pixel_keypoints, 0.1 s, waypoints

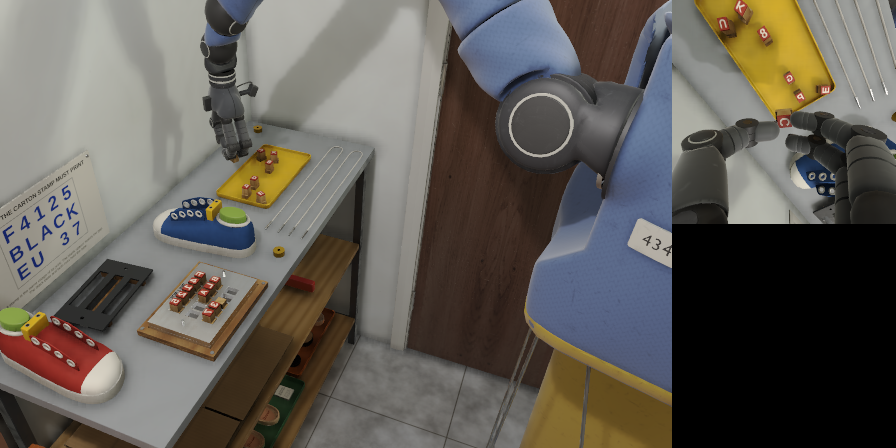R -256 -175 1424, -3 79 62, 54 53 -65, 9, tips 0 -17 158, 15 16 160, -15 13 159. Base. Camera 1670, 2 -80 -60

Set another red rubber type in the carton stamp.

R382327444385394447390400450t500501500i500497498m500501500 B500500500
